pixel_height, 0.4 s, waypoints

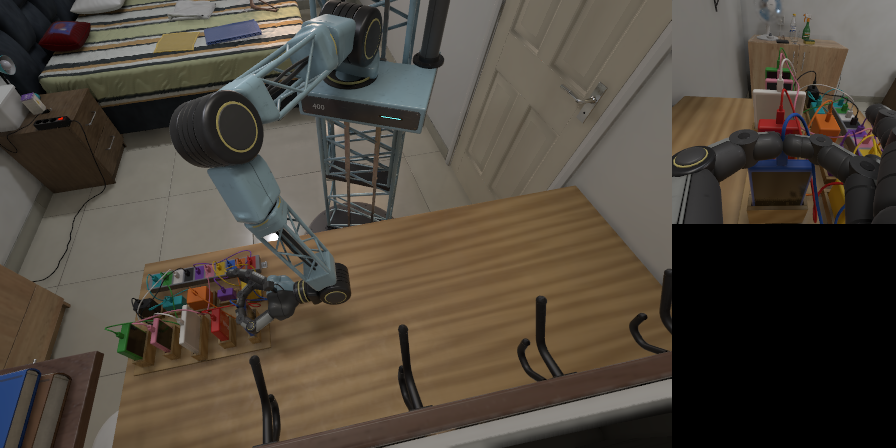R -302 827 321, -96 25 -13, -14 -2 99, 0, tips 0 -13 156, 30 94 176, 0 8 158, -30 105 172. Camera 1016, -3 81 58, 100 4 0

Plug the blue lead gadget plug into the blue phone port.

R237308186500500500500t500511493i500509496m500483488r500508494
